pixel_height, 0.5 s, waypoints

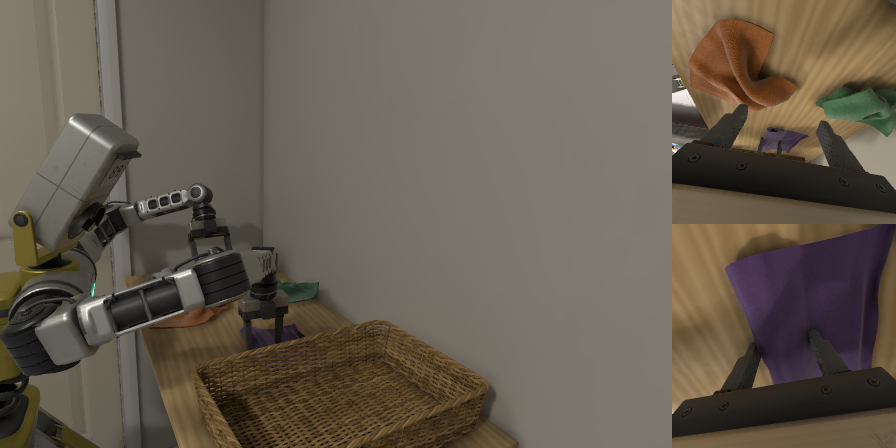R -157 514 1009, 1 100 0, 89 -1 45, 63. L -353 398 1297, 29 88 -37, 84 -4 54, 90. Base. Camera 532, 1 21 98, 100 -4 0

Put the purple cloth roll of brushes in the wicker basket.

R262341018500500500490 B500500500
